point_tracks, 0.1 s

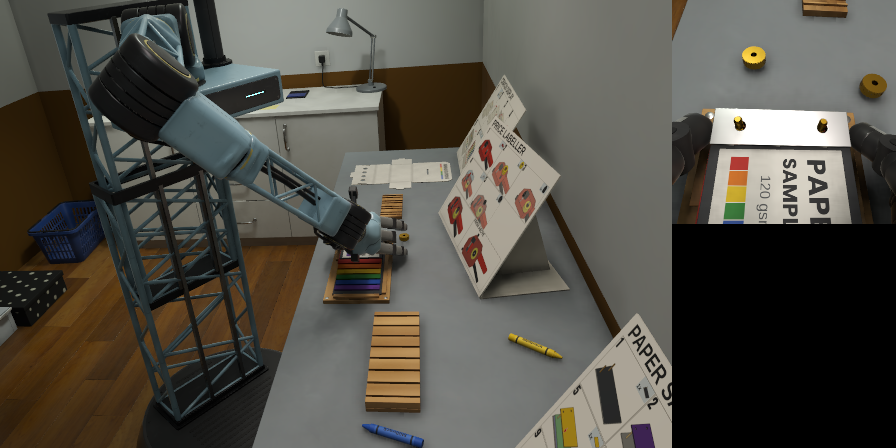R 67 38 1387, 18 14 97, 98 -2 -18, 98, tips 0 -63 176, 30 95 176, 0 58 178, -30 95 177. Camera 704, -9 -89 -44
0: (355.4, 232.4, 1.270)
1: (338.7, 239.0, 1.398)
2: (386.7, 238.3, 1.377)
3: (0.000, -0.063, 0.176)
4: (0.030, 0.095, 0.176)
5: (0.000, 0.058, 0.178)
6: (-0.030, 0.095, 0.177)

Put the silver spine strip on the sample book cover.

0: (354.9, 229.6, 1.268)
1: (338.0, 236.5, 1.395)
2: (386.5, 235.7, 1.374)
6: (-0.030, 0.094, 0.177)
